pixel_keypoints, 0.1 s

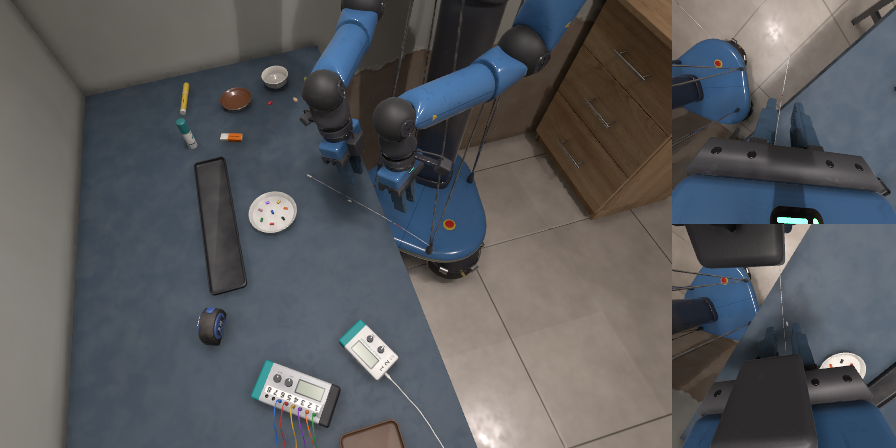R 37 -114 911, 27 58 77, -48 77 -42, 23. L 150 -50 879, 22 59 78, -60 71 -37, 23. Camera 1659, -5 -50 -87

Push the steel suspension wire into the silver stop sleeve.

R501374520520421518511442518 L561415520561481518571461518
